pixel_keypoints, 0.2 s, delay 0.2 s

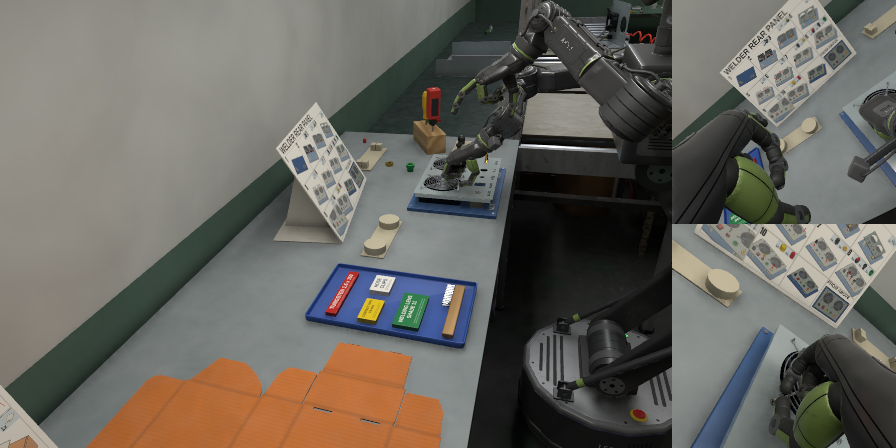R 344 -105 1475, 0 88 47, -94 -17 30, 0, tips 18 35 107, 19 54 108, 6 44 70, -10 41 62, -21 39 56. L 362 -261 1205, 8 88 47, 93 10 -34, 61, tips 14 -6 125, 19 -31 88, 4 -132 119, -9 -33 68, -19 -34 62. Base. Camera 690, -7 -88 -47

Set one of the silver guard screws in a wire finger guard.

R624386501t501502499i500498499m500500500r500500500l500500500 L657252500673332499634331501t500500500i500500500r500500499l501500501 B500500500
